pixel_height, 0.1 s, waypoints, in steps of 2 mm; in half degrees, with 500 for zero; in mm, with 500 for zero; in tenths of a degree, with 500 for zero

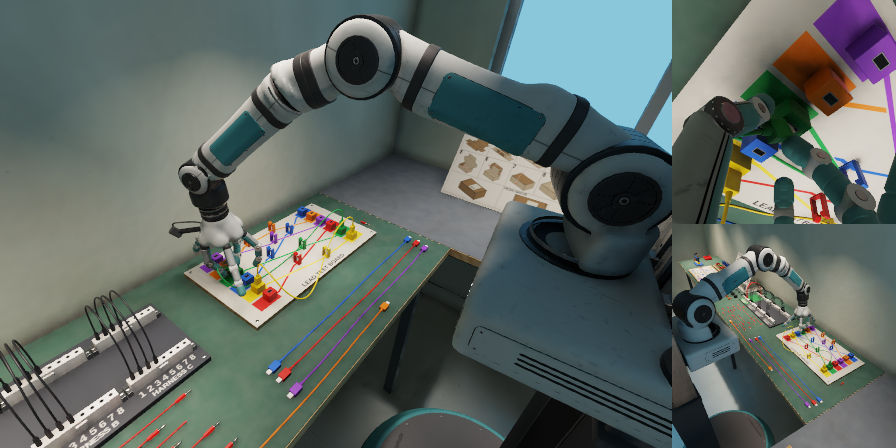R -219 553 656, 13 99 6, 71 -13 69, 45, tips 0 -25 152, 111 -36 130, 0 10 144, -33 46 147, -118 -38 124. Base. Camera 1367, 4 54 84, 100 -7 0

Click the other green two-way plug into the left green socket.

R231266405500500501482t500520492i501500499m500491497r501499500l501500500 B500500500
